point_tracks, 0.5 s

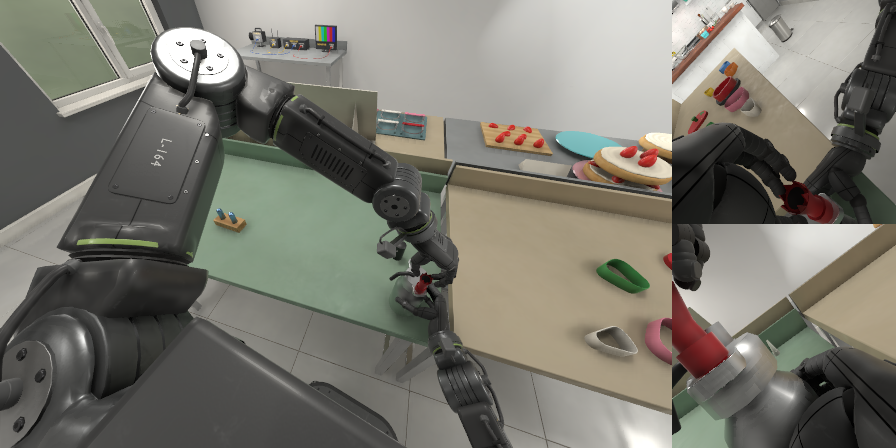R 180 162 548, -67 -40 62, 73 -52 45, 66, tips 14 0 104, 18 79 105, 4 79 106, -10 80 102, -22 76 91. L 179 103 442, 0 66 75, -93 -27 23, 24, tips 10 -22 104, 20 -62 106, 5 -55 105, -8 -35 48, -18 -34 44. Base. Head 27 48. Camera 1398, 0 -66 -75
0: (458.2, 322.2, 0.474)
1: (398.0, 301.0, 0.529)
2: (418.3, 278.1, 0.568)
3: (0.014, 0.000, 0.104)
4: (0.018, 0.079, 0.105)
5: (0.004, 0.079, 0.106)
6: (-0.010, 0.080, 0.102)
7: (-0.022, 0.076, 0.091)
10: (449.2, 238.2, 0.352)
11: (414.4, 271.7, 0.447)
12: (437.4, 278.9, 0.437)
13: (0.010, -0.022, 0.104)
14: (0.020, -0.062, 0.106)
15: (0.005, -0.055, 0.105)
16: (-0.008, -0.035, 0.048)
17: (-0.018, -0.034, 0.044)
base: (0.000, 0.000, 0.000)
head: (0.464, 0.842)

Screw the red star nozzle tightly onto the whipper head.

0: (457.7, 322.7, 0.476)
1: (399.5, 299.6, 0.534)
2: (416.2, 280.7, 0.567)
3: (0.015, 0.050, 0.091)
4: (0.016, 0.047, 0.102)
5: (0.003, 0.064, 0.104)
6: (-0.010, 0.074, 0.103)
7: (-0.022, 0.073, 0.092)
10: (448.2, 237.7, 0.350)
11: (411.5, 273.8, 0.442)
12: (439.6, 277.1, 0.437)
13: (0.012, -0.016, 0.104)
14: (0.020, -0.063, 0.105)
15: (0.005, -0.063, 0.105)
16: (-0.008, -0.034, 0.054)
17: (-0.018, -0.032, 0.048)
